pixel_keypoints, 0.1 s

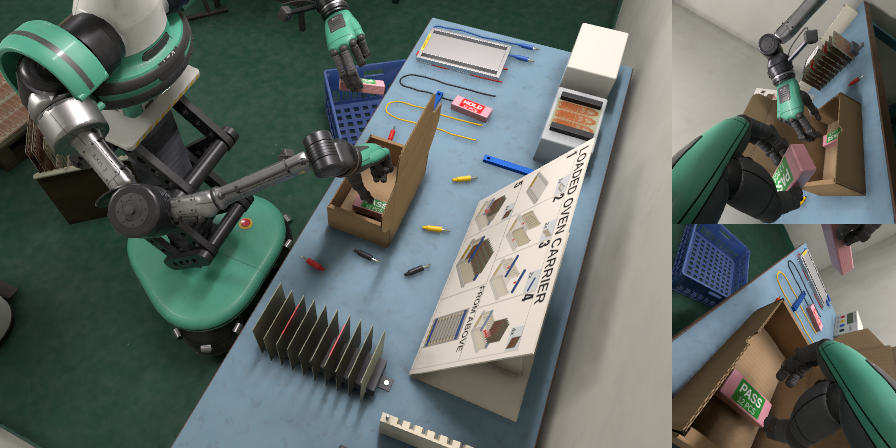R 78 -75 1120, 38 64 67, 38 -77 51, 42, tips 15 18 124, 23 75 125, 6 75 125, -10 42 58, -22 41 52. L 40 -300 1156, 43 77 47, 2 -53 85, 31, tips 16 -24 124, 23 -71 125, 6 -70 125, -10 -42 56, -22 -42 51. Base. Camera 961, -3 -57 -82

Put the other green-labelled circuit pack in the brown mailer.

R512365463525451469540413468t500499500i501501500m500501500r500499505l501499504 L493210498519285493518293505t500487497i500505499m500507498r500500500l500500500 B500500500
